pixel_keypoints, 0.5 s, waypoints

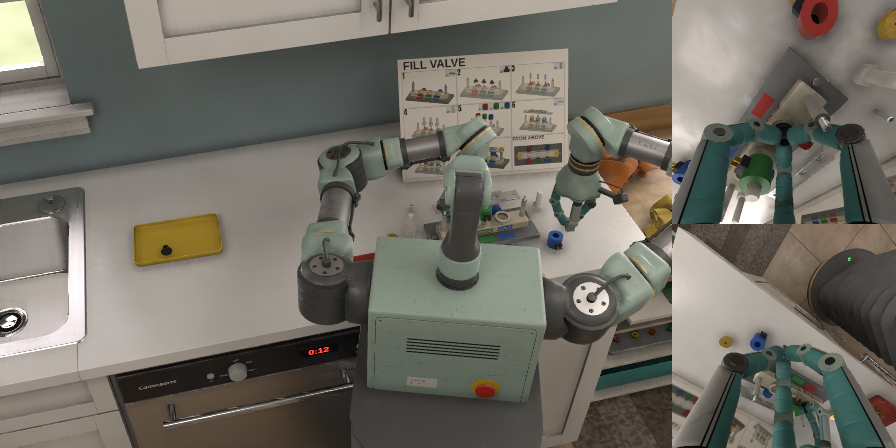R 493 -5 1698, 2 73 69, -94 25 -23, 3, tips 0 -9 146, 8 5 146, -9 4 146. L 290 -7 1831, 2 73 69, -99 -10 13, 8, tips 0 12 132, 11 -6 132, -10 -6 131. Base. Camera 1312, -2 -73 -69

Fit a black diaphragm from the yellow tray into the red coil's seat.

R741431500733493500727496501t499509495i489495494m509494495 L630439504620498503629499504t500495497i495504496m505504496 B500500500
